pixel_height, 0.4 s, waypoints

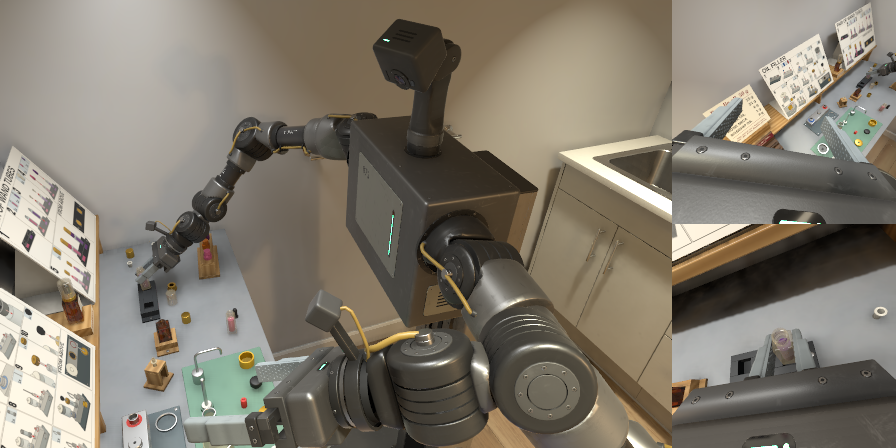R -537 912 1087, -71 61 -35, -37 9 92, 24. L -88 420 314, -88 42 23, 40 36 85, 110. Base. Camera 978, 2 55 84, 100 -3 0

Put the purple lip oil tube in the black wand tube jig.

R141278057504500509477 L236397558 B500500500
